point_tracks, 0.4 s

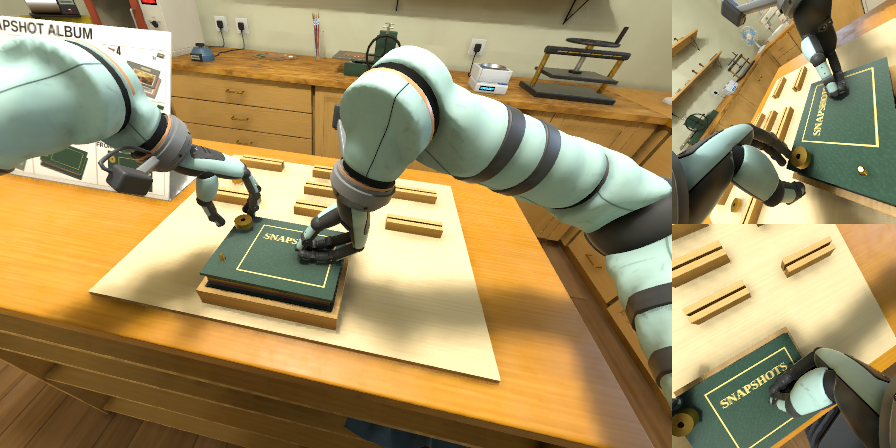R -39 34 346, -82 44 37, 57 61 55, 0, tips 13 33 104, 20 41 105, 4 37 103. L -150 -15 387, -5 75 66, -75 40 -52, 30, tips 12 -18 104, 20 -61 106, 5 -60 105. Base. Head -10 23. Camera 334, 6 -75 -66
0: (386.1, 206.8, 0.301)
1: (300.2, 244.4, 0.340)
2: (309.8, 252.7, 0.351)
3: (0.013, 0.033, 0.104)
4: (0.020, 0.041, 0.105)
5: (0.004, 0.037, 0.103)
10: (213.2, 133.7, 0.308)
11: (217.0, 219.7, 0.374)
12: (249.4, 206.7, 0.400)
13: (0.012, -0.018, 0.104)
14: (0.020, -0.061, 0.106)
15: (0.005, -0.060, 0.105)
base: (0.000, 0.000, 0.000)
head: (-0.176, 0.403)

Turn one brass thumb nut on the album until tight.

0: (385.6, 208.3, 0.303)
1: (299.9, 245.3, 0.341)
2: (309.4, 253.7, 0.352)
3: (0.014, 0.036, 0.103)
4: (0.019, 0.039, 0.104)
5: (0.005, 0.041, 0.105)
10: (213.7, 142.8, 0.291)
11: (217.7, 231.2, 0.357)
12: (251.1, 217.0, 0.382)
13: (0.013, -0.018, 0.105)
14: (0.020, -0.060, 0.105)
head: (-0.175, 0.403)
